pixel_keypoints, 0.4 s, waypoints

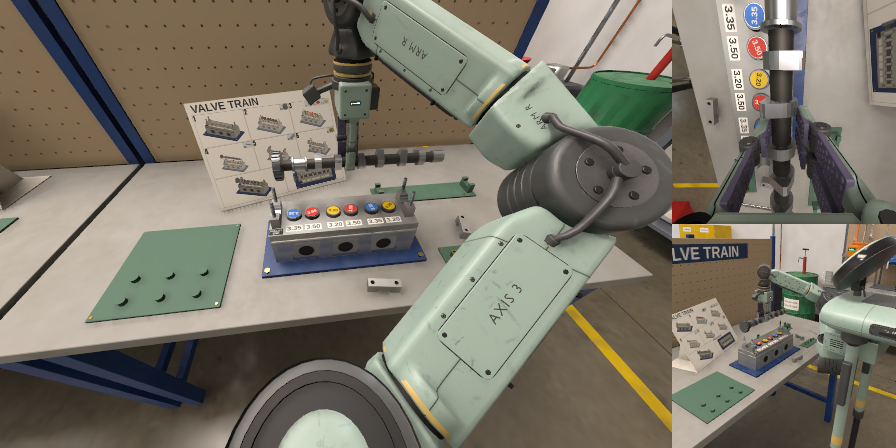R 28 -143 483, 0 71 71, -12 -70 70, 26. Base. Head -7 45. Camera 460, 0 -71 -70

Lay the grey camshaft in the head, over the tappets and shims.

R482330439486430456484416443 B500500500 E500500
